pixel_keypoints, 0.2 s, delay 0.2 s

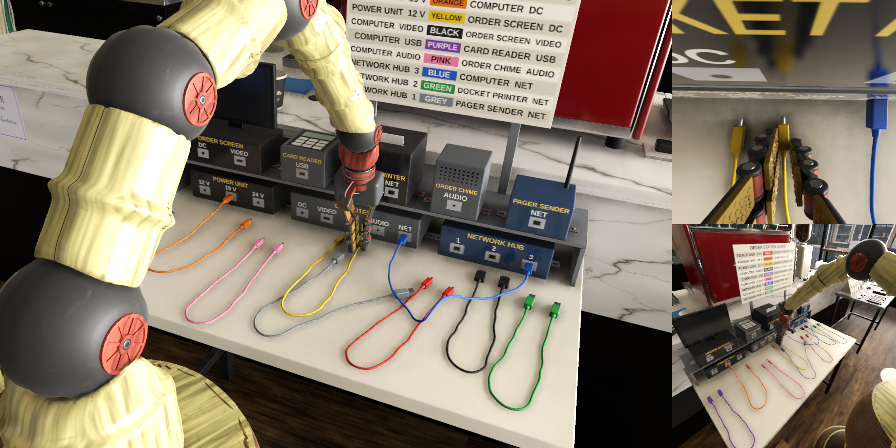R 50 37 1242, 3 76 65, 95 19 -26, 11. Base. Camera 682, 3 -86 -51

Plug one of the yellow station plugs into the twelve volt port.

R522446489517511489527514491
